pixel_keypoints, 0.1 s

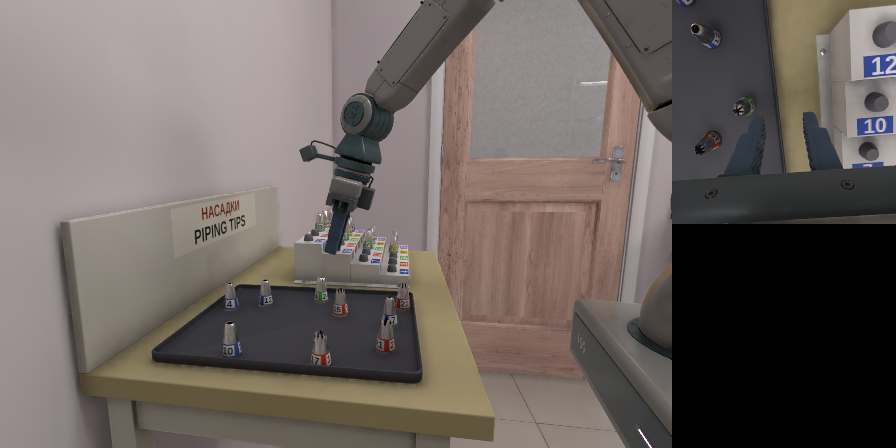R -4 36 664, -25 95 19, 18 -15 97, 33. Camera 233, -1 -99 -16

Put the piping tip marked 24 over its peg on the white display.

R505448447484556447491544451
